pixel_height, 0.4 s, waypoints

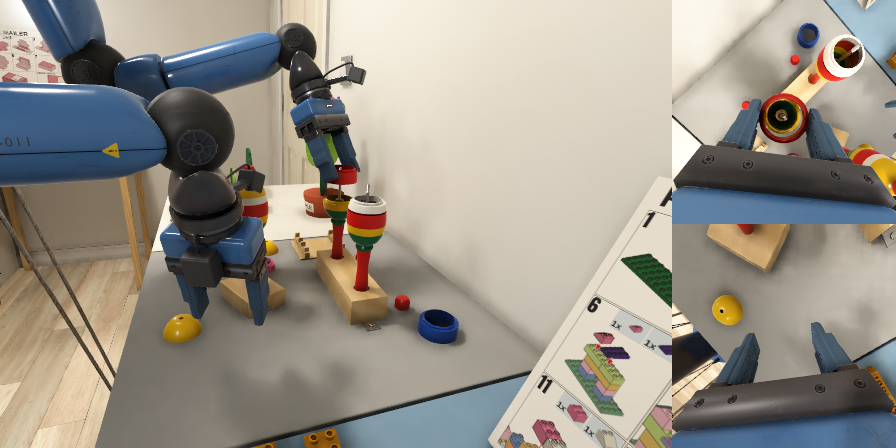R -120 257 394, 3 97 26, 99 0 -12, 67. L 13 134 640, 39 88 -27, -57 0 -82, 58. Base. Camera 339, 1 34 94, 100 -4 0

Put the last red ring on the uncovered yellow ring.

R229306083 L340173199500500500490 B500500500
